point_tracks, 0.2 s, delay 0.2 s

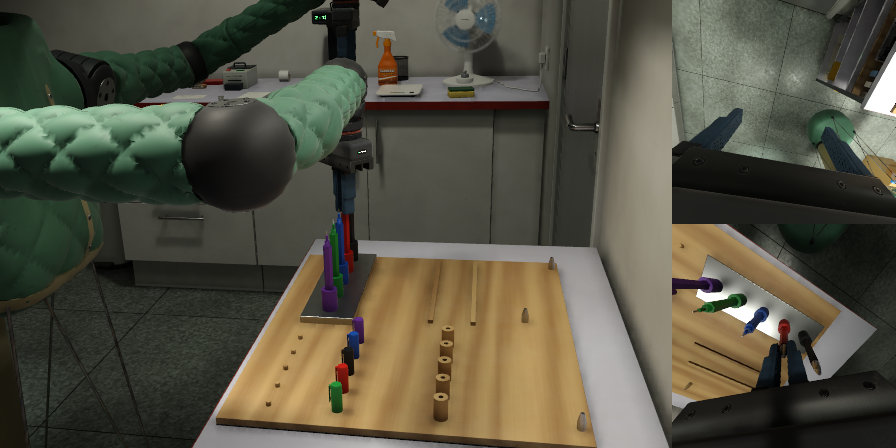R 15 -32 1307, 3 94 34, -55 -26 79, 10. L 27 -388 1786, 4 94 33, -18 34 -93, 110. Base. Camera 555, -4 -94 -34
0: (341.9, 136.6, 1.267)
1: (348.8, 206.7, 1.295)
2: (339.1, 202.4, 1.319)
10: (344.8, 6.6, 1.746)
11: (341.8, 63.1, 1.726)
12: (350.8, 55.6, 1.846)
base: (0.000, 0.000, 0.000)

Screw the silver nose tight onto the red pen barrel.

0: (340.7, 136.3, 1.267)
1: (344.5, 206.0, 1.298)
2: (342.2, 202.5, 1.316)
10: (344.7, 6.6, 1.746)
11: (341.8, 63.1, 1.726)
12: (350.8, 55.6, 1.846)
